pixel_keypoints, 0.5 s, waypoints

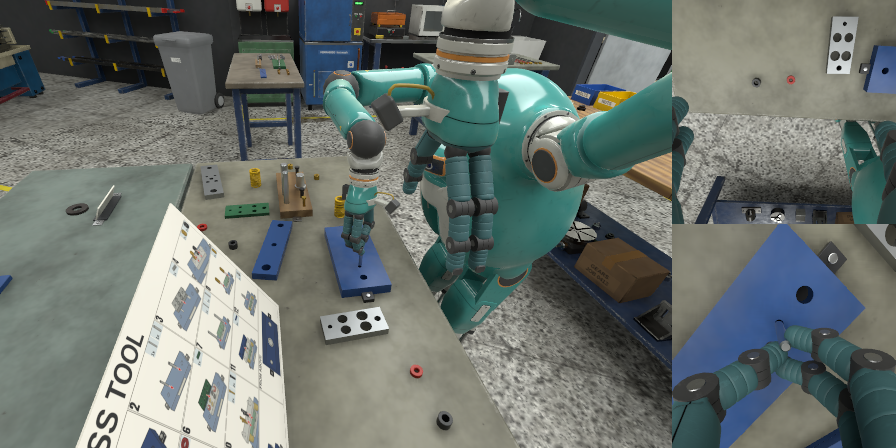R 51 48 763, -3 89 45, -56 36 -75, 0, tips 0 -6 144, 12 9 147, -12 0 143. L 109 -10 382, -3 82 57, -19 -56 81, 126, tips 0 75 145, 12 -74 147, -12 -74 147. Base. Camera 553, 3 -82 -57

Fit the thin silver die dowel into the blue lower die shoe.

R525461505524532505519537505t500514493i500480490m500493496 L622321500 B500500500
